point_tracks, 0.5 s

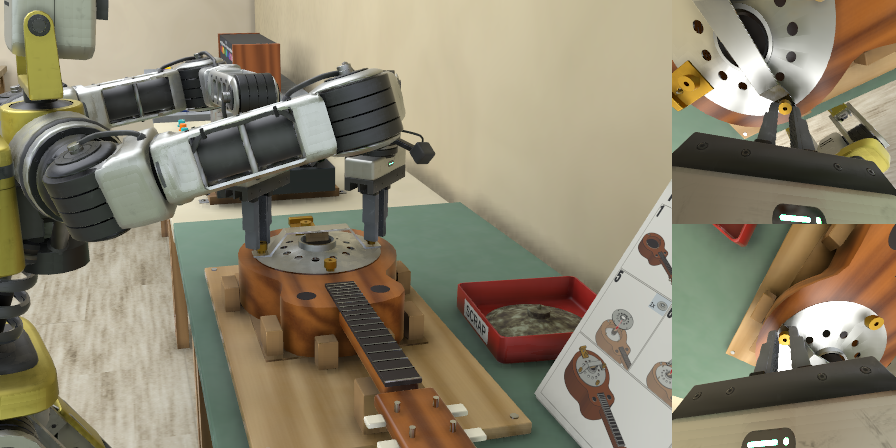R 59 10 1213, 0 95 31, -48 27 -83, 16. L -115 21 1180, 0 95 31, -48 27 -83, 17. Base. Camera 485, 0 -95 -31
0: (375.2, 151.5, 1.175)
1: (379.2, 226.1, 1.228)
2: (368.7, 232.7, 1.198)
10: (254.5, 157.2, 1.142)
11: (249.7, 240.6, 1.165)
12: (263.7, 233.4, 1.195)
base: (0.000, 0.000, 0.000)

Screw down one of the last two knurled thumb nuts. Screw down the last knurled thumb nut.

0: (375.7, 151.0, 1.178)
1: (371.5, 223.4, 1.240)
2: (377.4, 234.1, 1.192)
10: (254.0, 157.6, 1.140)
11: (257.1, 243.5, 1.153)
12: (255.5, 231.9, 1.201)
